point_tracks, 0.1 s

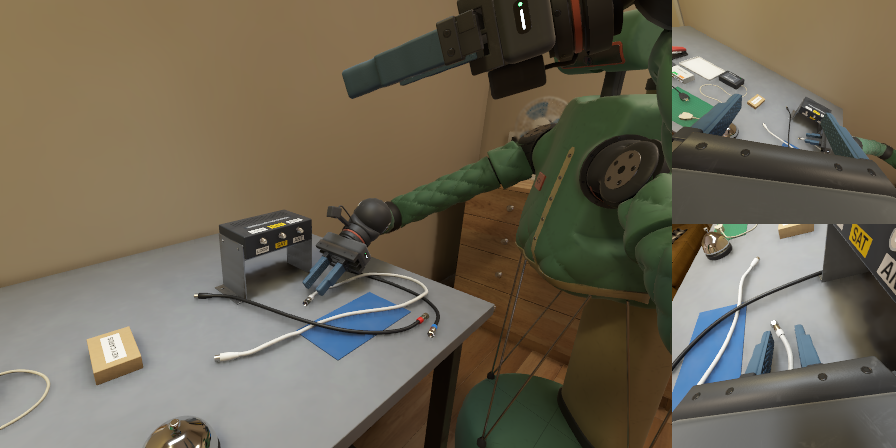R -42 125 745, -60 68 -42, -72 -23 65, 30. L 46 -129 314, -83 13 54, 46 -39 80, 110. Camera 383, 2 -95 -32
0: (348.8, 243.1, 0.796)
1: (323.1, 288.3, 0.729)
2: (306.3, 279.9, 0.762)
10: (547.4, 12.5, 0.249)
11: (410.6, 70.4, 0.366)
12: (357.5, 79.2, 0.263)

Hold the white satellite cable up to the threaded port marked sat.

0: (348.9, 245.5, 0.797)
1: (323.3, 290.9, 0.730)
2: (306.6, 282.4, 0.763)
10: (547.4, 12.5, 0.249)
11: (410.7, 70.4, 0.366)
12: (357.6, 79.0, 0.263)
